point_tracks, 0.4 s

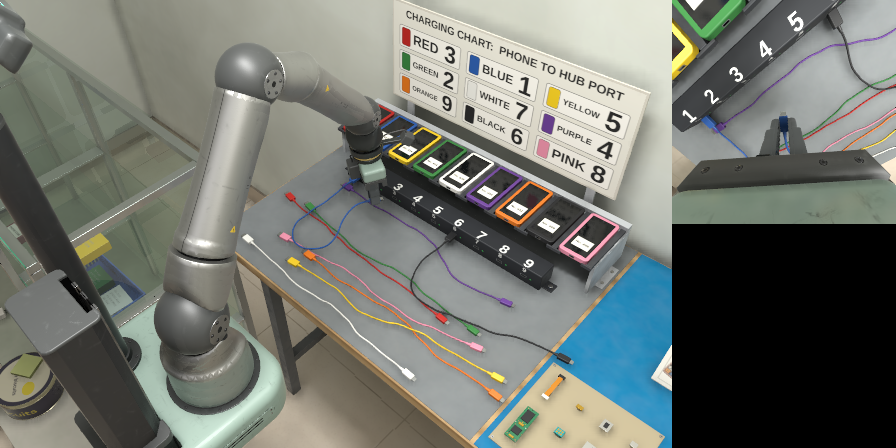R 84 -61 1406, 15 68 71, 22 68 -70, 11. Base. Camera 1879, -7 -70 -71
0: (366.6, 154.3, 1.321)
1: (371.1, 190.8, 1.417)
2: (374.8, 200.0, 1.395)
base: (0.000, 0.000, 0.000)

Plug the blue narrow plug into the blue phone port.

0: (355.7, 121.0, 1.386)
1: (359.0, 159.1, 1.480)
2: (364.1, 163.4, 1.468)
